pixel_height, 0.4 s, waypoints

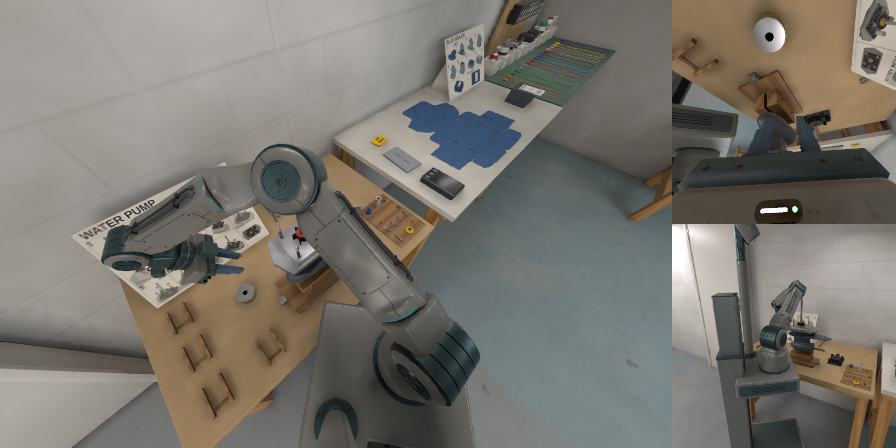R -267 553 261, 55 80 23, -37 -1 93, 34. Base. Head 9 55. Camera 742, 0 82 58, 100 0 0

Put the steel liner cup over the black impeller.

R235281113502449495500 B500500500
